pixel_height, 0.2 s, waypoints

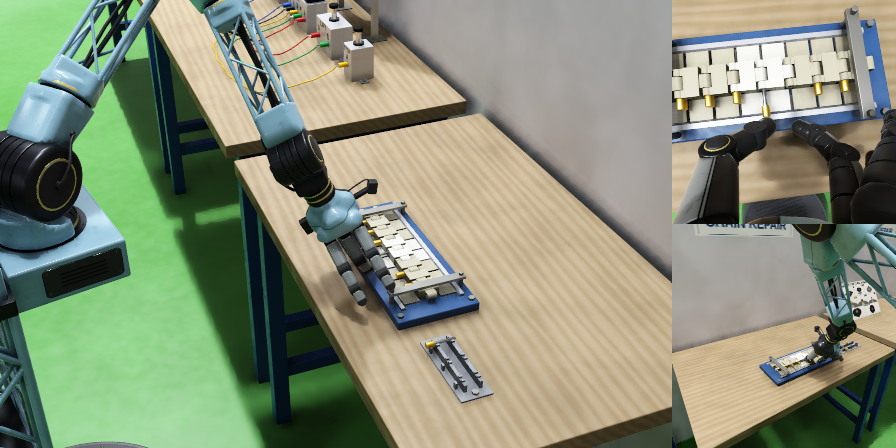R 34 1087 1534, 45 89 10, 19 1 -98, 20, tips 0 -23 176, 30 124 157, 0 21 178, -30 124 157. Base. Camera 1138, -1 55 84, 100 2 0

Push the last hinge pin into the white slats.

R372255050500500500499t500500500i500500500m500500499r500499501 B499500500
